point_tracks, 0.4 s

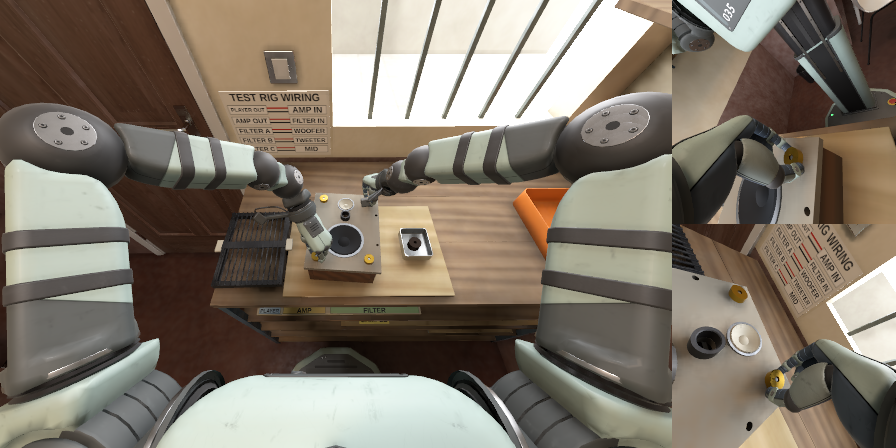R 98 -72 673, 0 57 82, -34 -78 53, 9, tips 11 24 104, 13 55 105, 6 37 59, -8 34 53. L -50 79 567, -1 58 81, -67 -60 43, 11, tips 13 -23 104, 13 -54 105, 5 -37 53, -8 -36 47. Base. Head 0 55. Camera 635, 0 -57 -82
0: (373.5, 168.3, 0.574)
1: (369.8, 202.5, 0.666)
2: (365.7, 195.4, 0.681)
3: (0.011, 0.024, 0.104)
4: (0.013, 0.055, 0.105)
5: (0.006, 0.037, 0.059)
6: (-0.008, 0.034, 0.053)
10: (311.7, 227.5, 0.470)
11: (311.6, 250.3, 0.574)
12: (319.3, 258.3, 0.561)
13: (0.013, -0.023, 0.104)
14: (0.013, -0.054, 0.105)
15: (0.005, -0.037, 0.053)
16: (-0.008, -0.036, 0.047)
base: (0.000, 0.000, 0.000)
head: (0.001, 0.960)

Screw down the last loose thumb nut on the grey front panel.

0: (372.9, 168.5, 0.575)
1: (366.2, 201.4, 0.668)
2: (368.4, 196.8, 0.679)
3: (0.014, 0.037, 0.100)
4: (0.015, 0.041, 0.101)
5: (0.006, 0.037, 0.054)
6: (-0.008, 0.034, 0.050)
10: (311.5, 227.5, 0.469)
11: (312.8, 251.7, 0.571)
12: (317.8, 257.0, 0.562)
13: (0.010, -0.036, 0.100)
14: (0.015, -0.041, 0.101)
15: (0.005, -0.038, 0.053)
16: (-0.008, -0.035, 0.047)
